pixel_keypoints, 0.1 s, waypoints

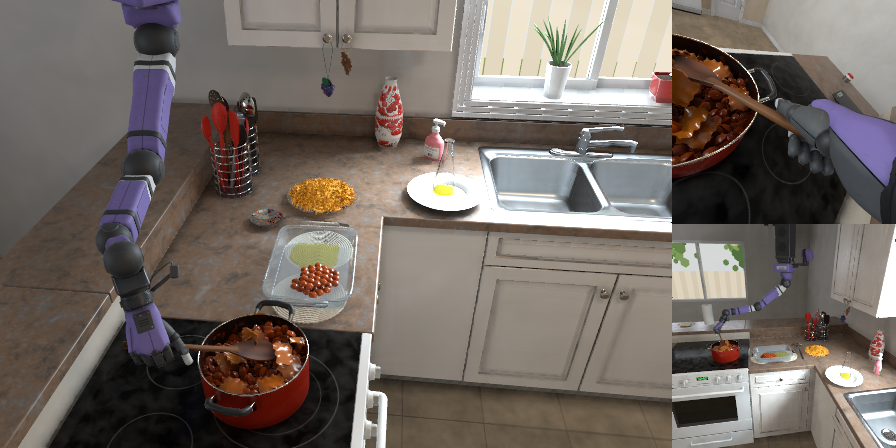R -352 288 1178, 8 77 63, 38 56 -73, 0, tips 58 91 89, 19 31 77, 5 29 74, -8 26 69, -21 28 64. Base. Camera 1032, 0 -83 -55

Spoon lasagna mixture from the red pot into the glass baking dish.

R315641495330693495332704495t500500500i500501492m500500500r500500500l500500501 B500500500
